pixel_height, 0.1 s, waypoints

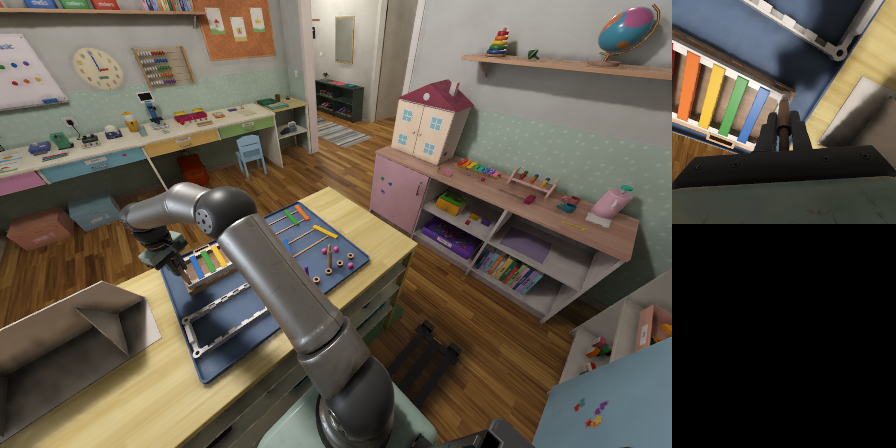R -509 602 451, 0 100 0, -31 0 -95, 16. Base. Camera 733, 0 67 74, 100 0 0

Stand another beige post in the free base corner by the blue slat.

R179269126500500500484 B500500500
